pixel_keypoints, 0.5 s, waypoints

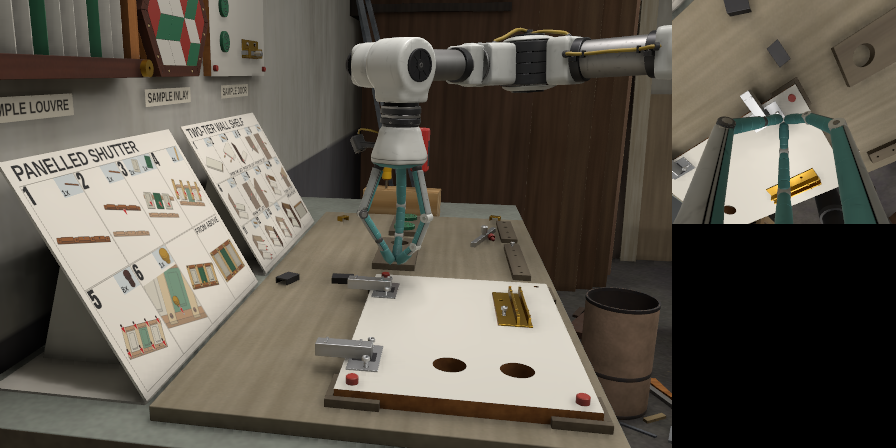R 94 51 995, -1 97 23, 95 -6 31, 3, tips 0 -9 198, 6 4 197, -6 3 198. Base. Camera 360, 1 -97 -23

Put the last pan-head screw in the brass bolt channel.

R635402628622503627640503623t500496502i504503502m495503502 B500500500
